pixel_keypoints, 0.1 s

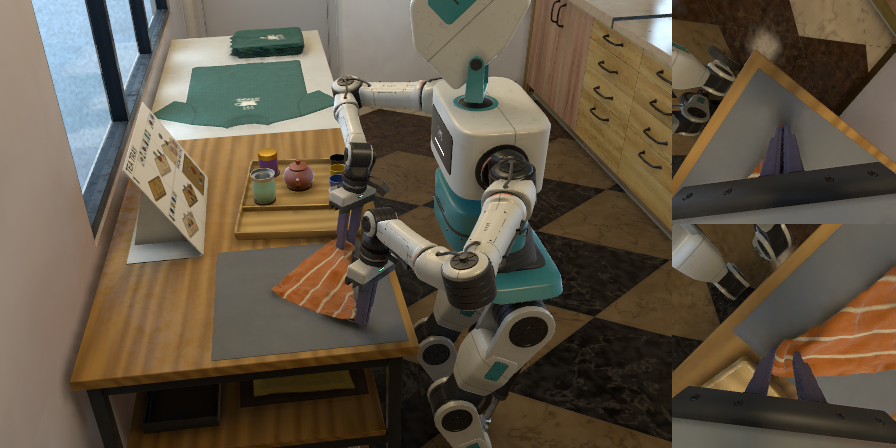R 27 48 1848, -12 85 51, -69 30 -66, 32. L 60 215 1576, -13 84 52, -61 34 -71, 2. Base. Camera 1872, -3 -84 -53

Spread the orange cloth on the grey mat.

R516464498 L533576500521643498529634502 B500500500
